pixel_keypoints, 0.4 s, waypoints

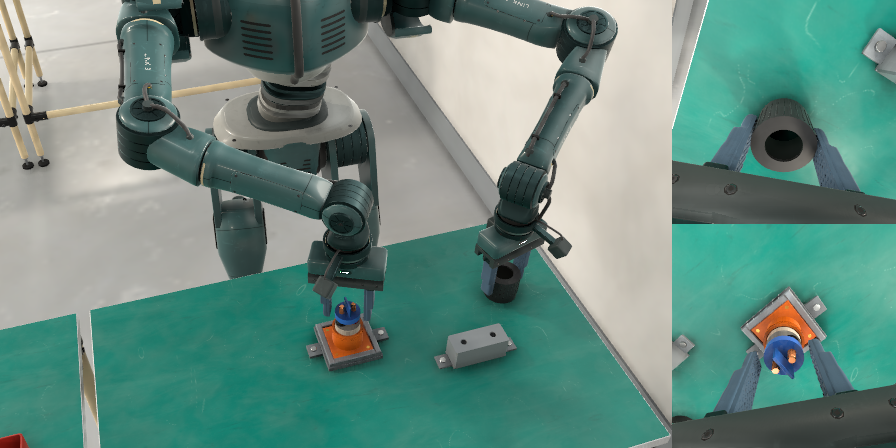R 18 132 1148, 1 74 67, -99 -10 12, 52. L 285 94 1268, 0 74 68, -85 36 -39, 57. Base. Camera 958, -1 -74 -67

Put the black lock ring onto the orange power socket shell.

R510536494533623494488615494 L676496493650584495680563492 B500500500
